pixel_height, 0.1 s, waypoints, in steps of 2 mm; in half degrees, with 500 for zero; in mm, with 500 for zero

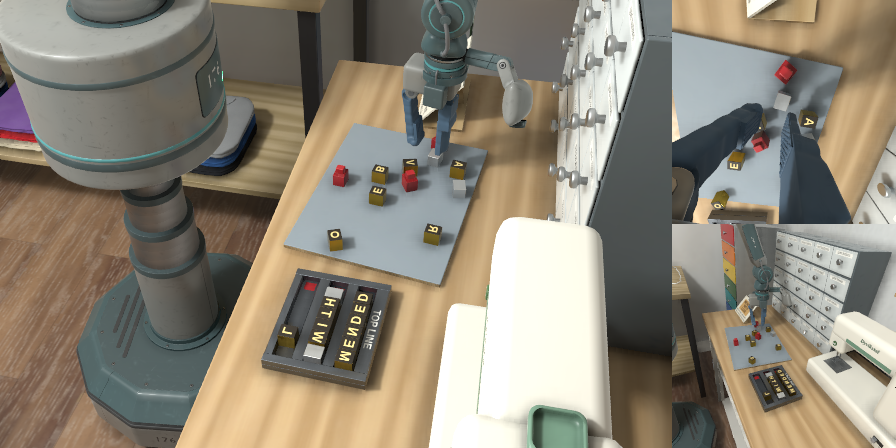R 151 757 958, 0 100 -1, 89 -1 -45, 28. Camera 1581, -2 70 71, 100 2 0

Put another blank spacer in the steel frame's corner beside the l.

R441141410500500499500
